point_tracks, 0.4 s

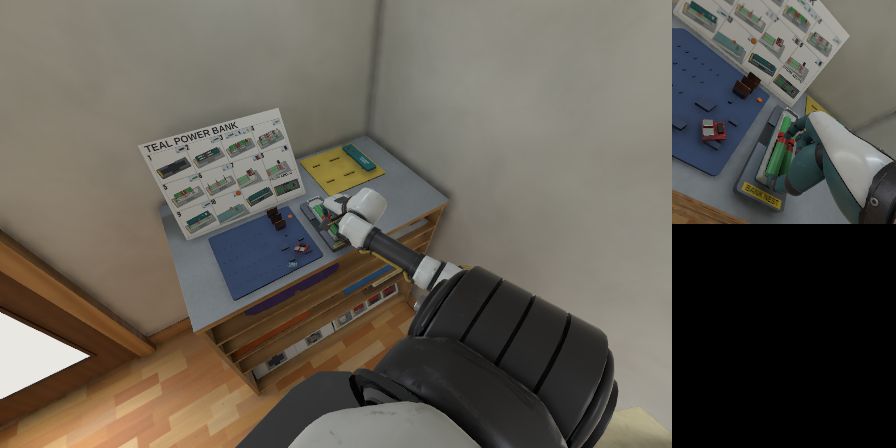R -10 -1 857, -8 56 83, -53 -73 44, 40, tips 15 9 124, 15 83 126, 6 45 63, -10 43 56, -22 42 51. Base. Head -46 48. Camera 1523, 0 -66 -75
0: (334.7, 197.6, 0.757)
1: (336.9, 229.9, 0.843)
2: (326.5, 215.4, 0.870)
3: (0.015, 0.009, 0.124)
4: (0.015, 0.083, 0.126)
5: (0.006, 0.045, 0.063)
6: (-0.010, 0.043, 0.056)
7: (-0.022, 0.042, 0.051)
base: (0.000, 0.000, 0.000)
head: (-0.795, 0.837)

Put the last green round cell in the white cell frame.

0: (334.6, 197.8, 0.758)
1: (337.1, 230.4, 0.843)
2: (326.1, 215.2, 0.871)
3: (0.015, 0.005, 0.124)
4: (0.015, 0.087, 0.126)
6: (-0.011, 0.042, 0.056)
base: (0.000, 0.000, -0.001)
